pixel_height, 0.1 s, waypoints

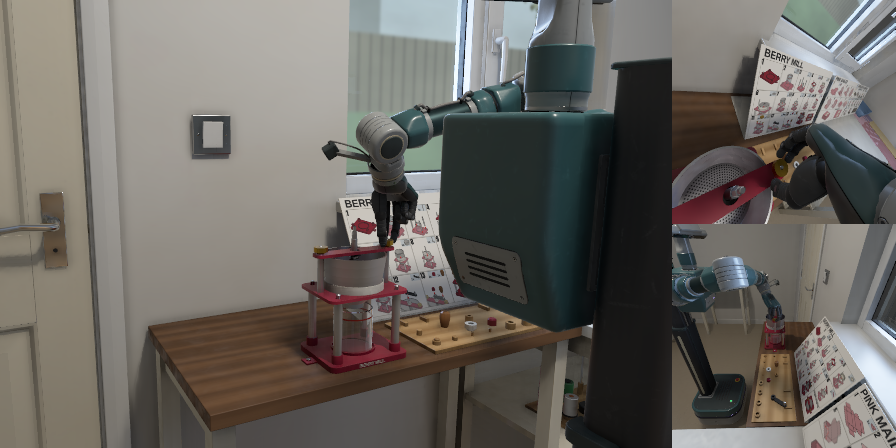R 101 221 1091, 0 100 0, 35 0 94, 30, tips 14 25 124, 24 69 125, 6 71 125, -10 42 57, -22 42 52. Base. Camera 445, 0 18 98, 100 -2 0

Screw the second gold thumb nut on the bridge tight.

R385236225500483500501t501498500i500500500m500500500r500499507l501498505 B500501500
